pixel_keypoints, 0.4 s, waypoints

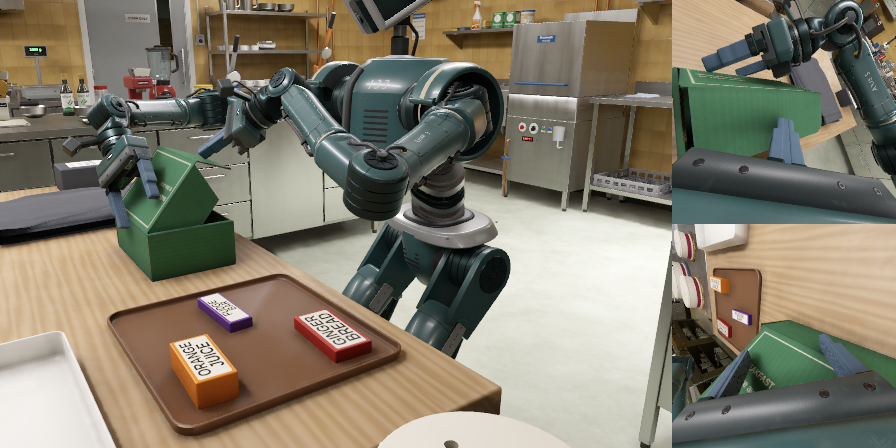R -356 -29 1017, 38 87 -33, -69 50 53, 94. L -248 -140 1083, -80 47 38, -6 -69 72, 0. Base. Camera 372, -1 -96 -28

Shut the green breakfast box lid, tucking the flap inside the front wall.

R287392502320451507288497498 L415376510369421508368430509 B500500500
